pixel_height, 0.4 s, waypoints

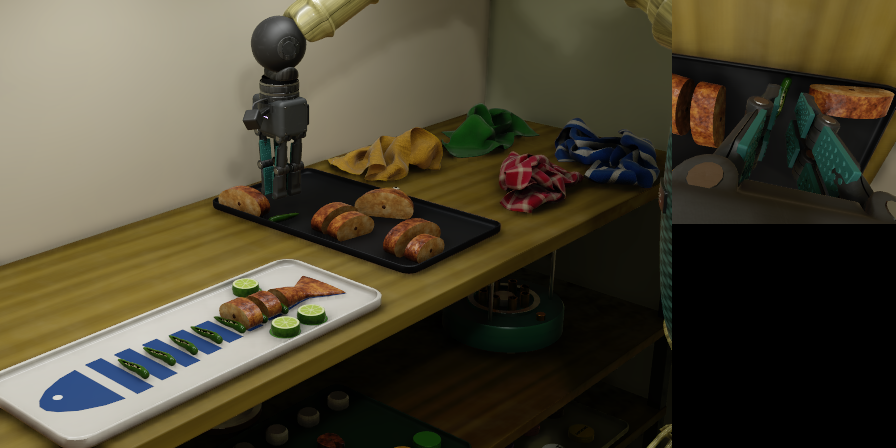R -89 588 1707, 0 100 -1, -64 1 77, 18. Base. Camera 656, 0 36 93, 100 0 0

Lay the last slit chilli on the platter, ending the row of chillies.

R283195048500501500504 B500500500
